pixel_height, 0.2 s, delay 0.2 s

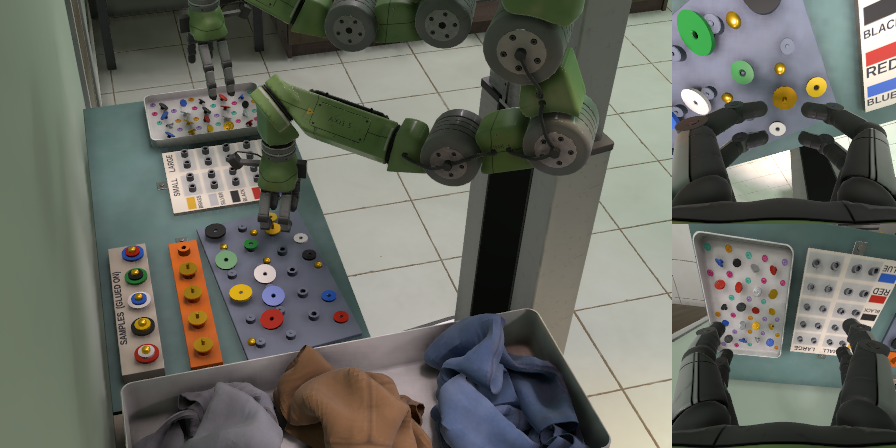R -248 1010 1659, 0 100 0, 38 0 -92, 126, tips 18 -74 147, 18 74 147, -18 74 147, -18 -74 147. L -98 1128 1345, -1 100 0, 15 0 99, 33, tips 18 24 131, 18 -24 131, -18 -25 130, -18 25 131. Base. Camera 1174, 0 65 76, 100 0 0

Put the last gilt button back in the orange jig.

R210072164r500500500 L280219042500500499501t500500500i500501500m500500500r500499500 B500500500
